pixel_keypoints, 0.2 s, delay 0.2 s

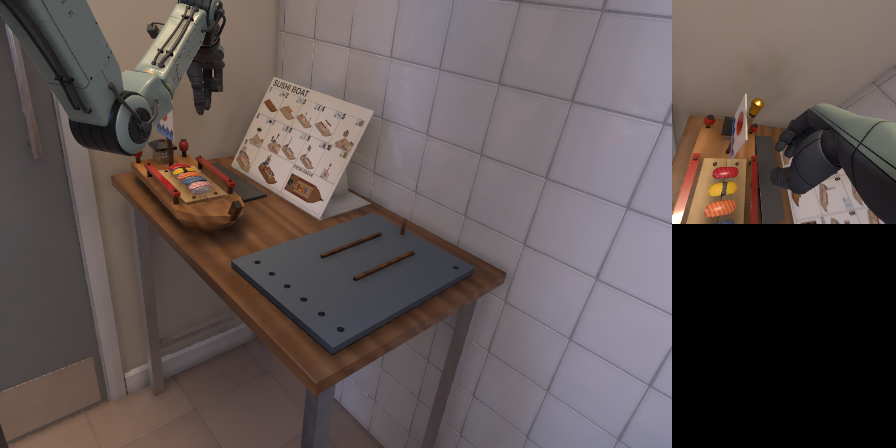R -332 -295 1132, -11 88 46, -13 -47 87, 28, tips 19 33 149, 31 79 150, 9 80 150, -13 48 79. Base. Camera 1372, 10 -88 -46

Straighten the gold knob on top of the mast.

R364257508364336505368327510t500499500m500500500r500500500 B500500500
